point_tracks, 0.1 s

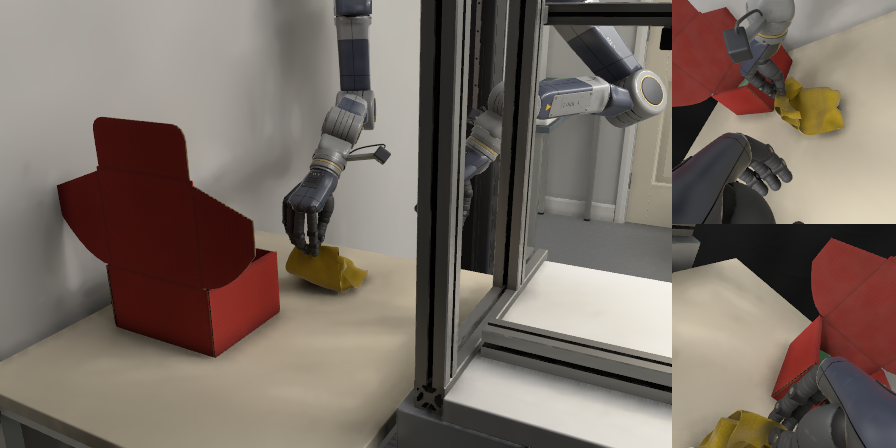R -41 42 1230, -4 97 24, -50 19 -84, 0, tips 14 37 125, 22 52 126, 4 51 126, -12 47 122, -28 49 110. L 196 -5 1223, 3 94 34, 98 -9 18, 39, tips 15 -20 124, 21 -74 125, 4 -74 125, -13 -75 122, -28 -76 109. Base. Camera 549, -3 -94 -34
0: (314.7, 181.2, 1.201)
1: (315.4, 245.1, 1.239)
2: (309.5, 247.5, 1.222)
3: (0.014, 0.037, 0.125)
4: (0.022, 0.052, 0.126)
5: (0.004, 0.051, 0.126)
6: (-0.012, 0.047, 0.122)
7: (-0.028, 0.049, 0.110)
10: (445.6, 155.5, 1.182)
11: (459.3, 218.7, 1.228)
12: (428.1, 221.8, 1.218)
13: (0.015, -0.020, 0.124)
14: (0.021, -0.074, 0.125)
15: (0.004, -0.074, 0.125)
16: (-0.013, -0.075, 0.122)
17: (-0.028, -0.076, 0.109)
base: (0.000, 0.000, 0.000)

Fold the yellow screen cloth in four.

0: (314.7, 180.9, 1.207)
1: (316.8, 244.0, 1.247)
2: (311.0, 246.7, 1.230)
3: (0.016, 0.048, 0.121)
4: (0.021, 0.045, 0.123)
5: (0.004, 0.048, 0.124)
6: (-0.012, 0.048, 0.122)
10: (445.5, 155.5, 1.182)
11: (459.2, 218.7, 1.228)
12: (428.1, 221.8, 1.218)
14: (0.021, -0.073, 0.125)
17: (-0.028, -0.077, 0.109)
